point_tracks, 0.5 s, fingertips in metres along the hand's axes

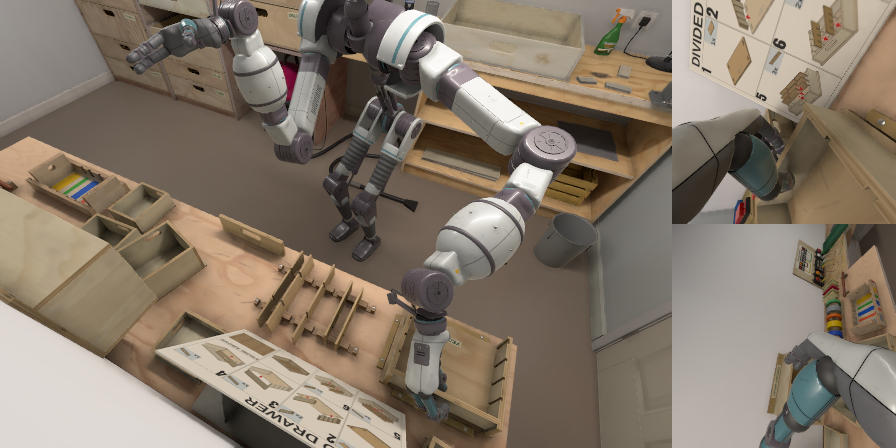R -385 -382 703, -3 72 -69, -96 18 23, 119, tips 21 -14 152, 30 130 154, 6 130 155. L 227 377 700, 49 74 46, 45 -66 60, 20, tips 22 -38 153, 30 -78 155, 5 -78 154. Base. Camera 849, 3 -64 -77
0: (181.0, 34.1, 0.786)
1: (187.9, 41.0, 0.687)
2: (135.8, 60.1, 0.719)
3 thumb: (0.021, -0.014, 0.152)
4 index: (0.030, 0.130, 0.154)
5 middle: (0.006, 0.130, 0.155)
10: (417.6, 364.5, 0.645)
11: (440.1, 385.1, 0.712)
12: (435.4, 403.0, 0.688)
13 thumb: (0.022, -0.038, 0.153)
14 index: (0.030, -0.078, 0.155)
15 middle: (0.005, -0.078, 0.154)
base: (0.000, 0.000, 0.000)

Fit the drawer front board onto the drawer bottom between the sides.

10: (416.7, 347.9, 0.605)
11: (440.4, 370.2, 0.673)
12: (435.0, 390.3, 0.648)
13 thumb: (0.022, -0.036, 0.153)
14 index: (0.030, -0.080, 0.155)
15 middle: (0.006, -0.080, 0.154)
